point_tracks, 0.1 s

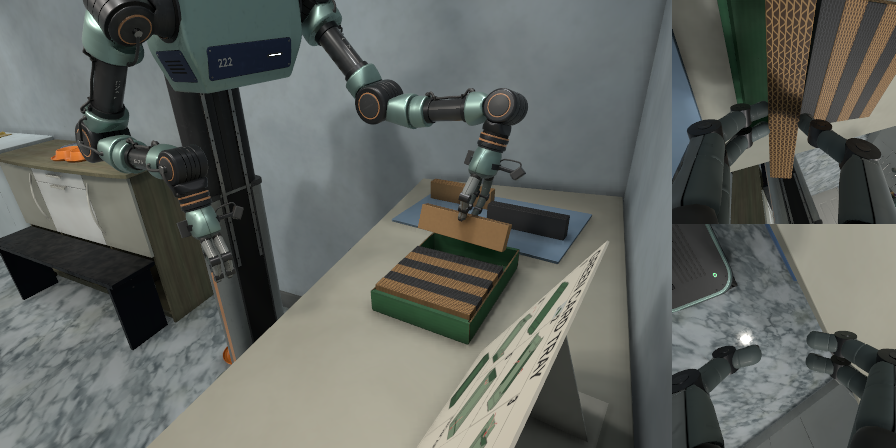R -230 108 852, 27 95 18, 46 4 -89, 40, tips 0 -29 130, 12 28 131, -12 28 131. L 290 -24 940, -24 91 33, -59 13 -80, 26, tips 0 22 145, 12 -21 146, -12 -21 146. Base. Camera 547, -9 -90 -43
0: (201.5, 220.4, 0.831)
1: (217.7, 274.5, 0.879)
2: (224.1, 279.0, 0.826)
3: (0.000, -0.029, 0.130)
4: (0.012, 0.028, 0.131)
5: (-0.012, 0.028, 0.131)
10: (484.7, 160.2, 0.901)
11: (461.8, 213.2, 0.922)
12: (468.9, 210.9, 0.959)
13: (0.000, 0.022, 0.145)
14: (0.012, -0.021, 0.146)
15: (-0.012, -0.021, 0.146)
base: (0.000, 0.000, 0.000)

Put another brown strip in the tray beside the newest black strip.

0: (201.5, 220.4, 0.831)
1: (217.8, 274.5, 0.879)
2: (224.1, 279.0, 0.826)
5: (-0.012, 0.027, 0.130)
10: (484.6, 163.7, 0.883)
11: (462.6, 217.4, 0.909)
12: (467.4, 215.8, 0.934)
13: (0.000, 0.015, 0.143)
14: (0.012, -0.015, 0.145)
15: (-0.012, -0.015, 0.145)
